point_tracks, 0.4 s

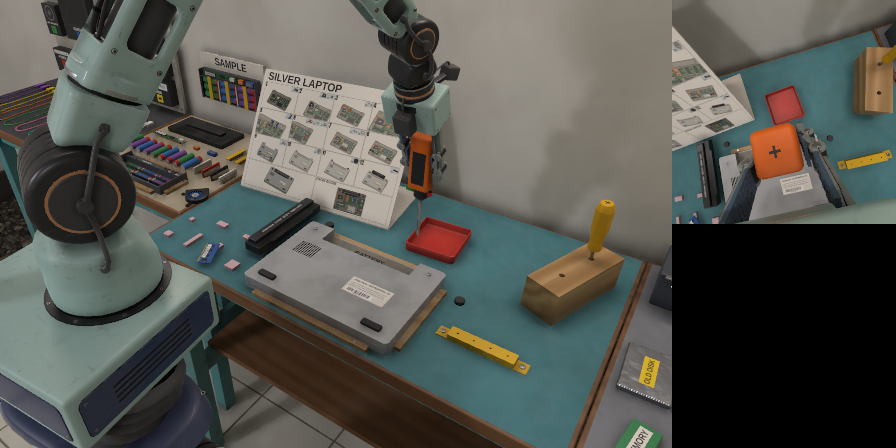R 162 -100 997, 20 61 76, 81 33 -48, 41. Base. Camera 709, -2 -83 -56
0: (417.2, 118.9, 0.905)
1: (408.5, 164.0, 1.011)
2: (438.1, 173.3, 0.982)
base: (0.000, 0.000, 0.000)

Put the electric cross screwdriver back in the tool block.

0: (477.4, 123.6, 0.864)
1: (464.6, 170.4, 0.968)
2: (492.2, 179.0, 0.943)
